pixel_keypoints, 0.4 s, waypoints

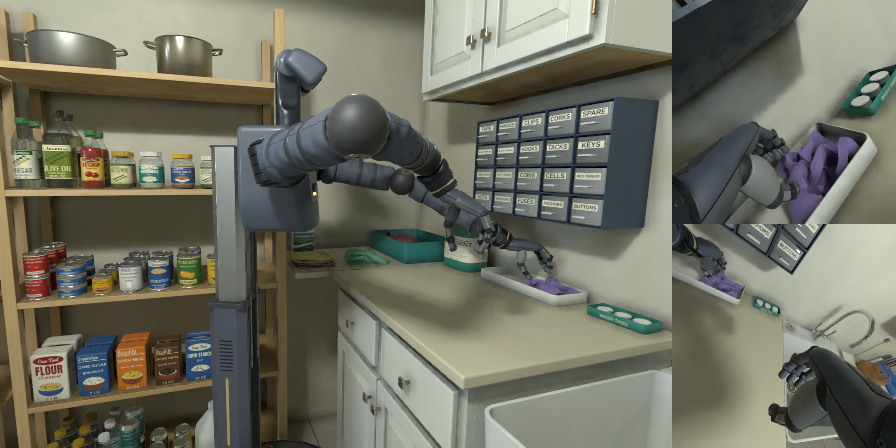R 295 50 873, -1 99 14, 100 3 -8, 39, tips 15 20 124, 21 74 125, 4 74 125, -13 74 122, -28 76 109. L 645 154 1224, 40 91 8, -91 38 15, 42, tips 15 -18 124, 21 -75 126, 4 -75 126, -13 -76 122, -27 -78 110. Base. Camera 1286, 1 -99 -13

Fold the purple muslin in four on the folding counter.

R631453500t500500500i500500500m500500500r500500500l500500500 L690535503693591503710582504t500500500m500500500r500500500l500500500 B500500500
